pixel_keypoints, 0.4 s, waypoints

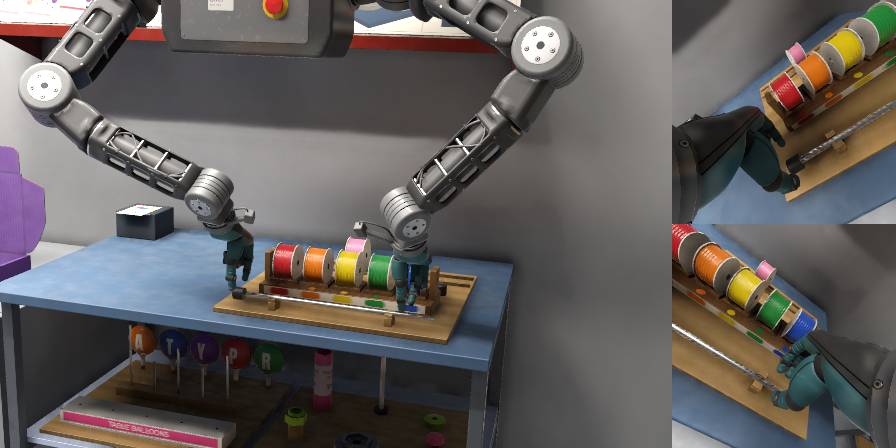R 132 149 1513, -3 97 23, 30 -21 93, 29, tips 15 25 124, 24 68 125, 6 69 125, -10 40 66. L -198 113 1609, -3 97 23, -29 21 -93, 31, tips 15 -14 125, 15 -78 125, 6 -44 74, -10 -40 66. Base. Camera 544, 3 -97 -23

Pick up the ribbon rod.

R570541503564635507569627499t500506500i500492500m500494500r500500500 L403511503399601506407591500t500494500i500508500m500500501r500500500 B500500500
